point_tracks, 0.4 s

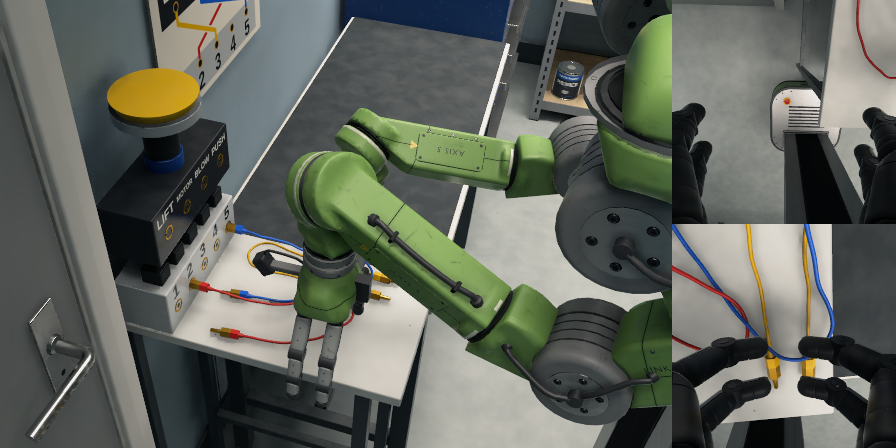R 37 68 1242, -3 74 67, 40 -60 69, 22, tips 19 -19 131, 18 19 131, -18 18 131, -18 -19 131. L -11 152 942, -3 74 67, 30 -64 71, 126, tips 18 74 147, 18 -74 147, -18 -74 147, -18 74 147. Base. Camera 932, 3 -74 -67
0: (361.4, 209.4, 1.162)
1: (352.4, 272.4, 1.228)
2: (362.0, 256.2, 1.257)
3: (0.019, -0.019, 0.131)
4: (0.018, 0.019, 0.131)
5: (-0.018, 0.018, 0.131)
6: (-0.018, -0.019, 0.131)
10: (328.2, 277.9, 0.861)
11: (343.6, 302.7, 0.994)
12: (307.0, 390.6, 0.890)
13: (0.018, 0.074, 0.147)
14: (0.018, -0.074, 0.147)
15: (-0.018, -0.074, 0.147)
16: (-0.018, 0.074, 0.147)
base: (0.000, 0.000, 0.000)

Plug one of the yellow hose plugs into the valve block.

0: (370.8, 219.2, 1.158)
1: (360.7, 282.7, 1.222)
2: (370.7, 263.9, 1.255)
3: (0.019, -0.022, 0.131)
4: (0.018, 0.022, 0.131)
5: (-0.018, 0.021, 0.131)
6: (-0.018, -0.022, 0.131)
10: (328.1, 278.1, 0.861)
11: (343.6, 302.8, 0.993)
12: (307.0, 390.7, 0.890)
